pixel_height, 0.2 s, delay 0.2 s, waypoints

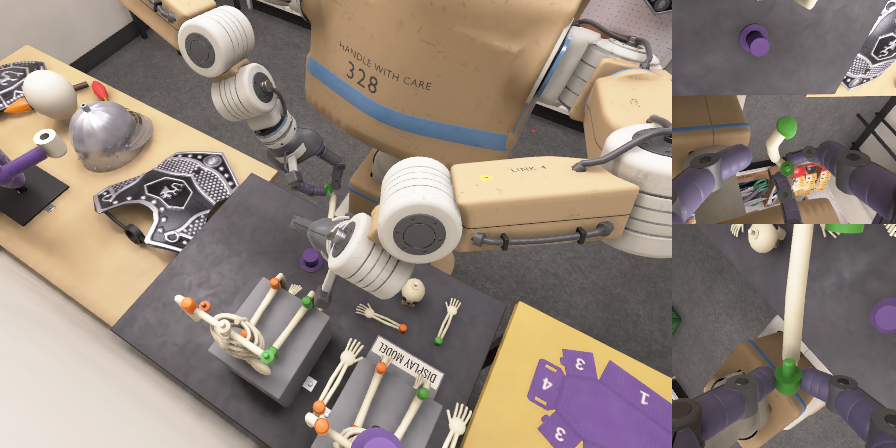R -14 583 425, 48 88 -3, -87 47 -13, 11, tips 0 -12 145, 0 16 146. L -16 539 304, -21 80 56, -92 -36 17, 41, tips 0 29 146, 0 -28 146. Base. Camera 832, 0 86 51, 100 0 0

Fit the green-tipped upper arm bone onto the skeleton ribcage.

R328185249500500500489t500512495i500481492 L320230271500499500491t500495500i500504500 B501500500
